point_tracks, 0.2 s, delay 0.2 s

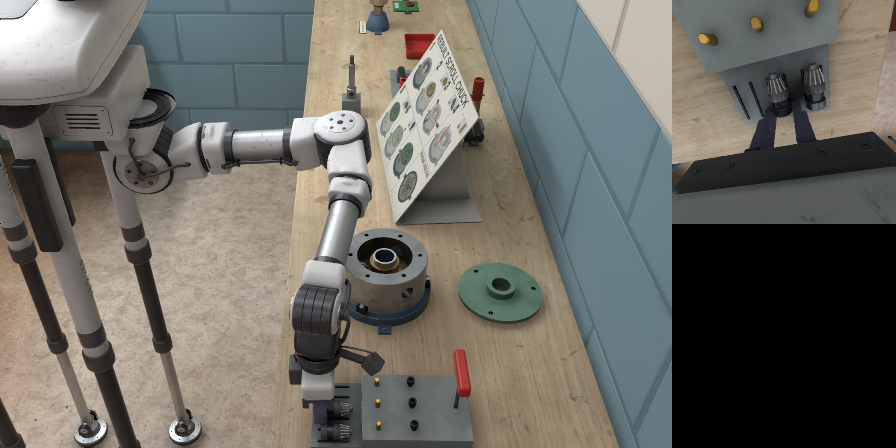R -25 296 1119, 1 78 63, -1 63 -78, 24. Base. Camera 957, 0 -78 -63
0: (317.6, 358.0, 1.044)
1: (320.1, 395.7, 1.136)
2: (319.2, 418.4, 1.102)
base: (0.000, 0.000, 0.000)

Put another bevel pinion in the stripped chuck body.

0: (325.3, 339.6, 1.033)
1: (325.2, 382.5, 1.120)
2: (327.9, 397.6, 1.097)
